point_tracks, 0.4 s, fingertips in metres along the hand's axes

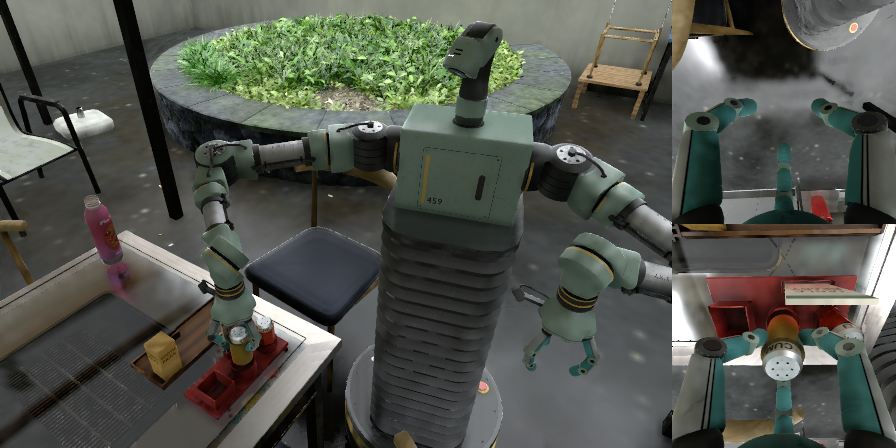R -219 262 1025, 0 82 57, 90 -25 36, 42, tips 0 -29 146, 24 13 146, -26 15 146. L 410 254 863, 0 82 58, 14 -57 81, 70, tips 0 44 147, 37 -21 146, -37 -21 147. Base. Camera 1660, -1 -82 -57
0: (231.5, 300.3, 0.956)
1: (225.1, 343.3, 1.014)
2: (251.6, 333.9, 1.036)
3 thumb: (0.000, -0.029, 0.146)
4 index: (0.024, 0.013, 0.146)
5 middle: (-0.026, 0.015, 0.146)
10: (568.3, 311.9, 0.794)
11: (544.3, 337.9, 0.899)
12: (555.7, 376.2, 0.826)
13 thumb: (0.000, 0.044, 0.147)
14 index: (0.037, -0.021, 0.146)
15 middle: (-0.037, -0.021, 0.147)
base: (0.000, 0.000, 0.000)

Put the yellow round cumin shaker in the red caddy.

0: (231.7, 303.1, 0.961)
1: (228.5, 344.6, 1.021)
2: (248.7, 337.5, 1.038)
3 thumb: (0.000, -0.014, 0.140)
4 index: (0.003, 0.003, 0.137)
5 middle: (-0.005, 0.004, 0.137)
10: (568.2, 311.9, 0.794)
11: (544.2, 337.9, 0.899)
12: (555.6, 376.0, 0.826)
14 index: (0.037, -0.021, 0.147)
